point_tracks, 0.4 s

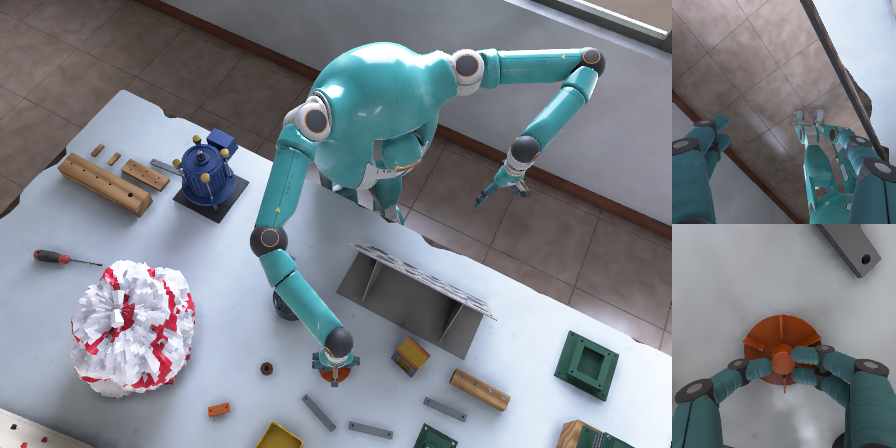R -4 394 1498, -4 46 89, -100 -3 -4, 18, tips 0 -20 130, 12 15 131, -12 15 131. L 489 -86 1617, -4 47 88, -91 35 -23, 120, tips 0 69 145, 12 -68 147, -12 -68 146. Base. Camera 1529, 4 -46 -89
0: (335.5, 353.4, 1.391)
1: (340.5, 363.9, 1.498)
2: (326.7, 363.7, 1.497)
3: (0.000, -0.020, 0.130)
4: (0.012, 0.015, 0.131)
5: (-0.012, 0.015, 0.131)
10: (509.9, 172.5, 1.512)
11: (477.0, 202.3, 1.601)
12: (516.0, 186.9, 1.634)
13: (0.000, 0.069, 0.145)
14: (0.012, -0.068, 0.147)
15: (-0.012, -0.068, 0.146)
base: (0.000, 0.000, 0.000)

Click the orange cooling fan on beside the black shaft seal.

0: (335.7, 352.9, 1.387)
1: (337.8, 363.4, 1.494)
2: (329.7, 363.3, 1.493)
3: (0.000, -0.008, 0.123)
4: (0.012, 0.004, 0.125)
5: (-0.012, 0.005, 0.125)
10: (510.4, 171.8, 1.508)
11: (477.0, 201.8, 1.598)
12: (516.8, 186.1, 1.631)
13: (0.000, 0.071, 0.145)
14: (0.012, -0.070, 0.147)
15: (-0.012, -0.070, 0.146)
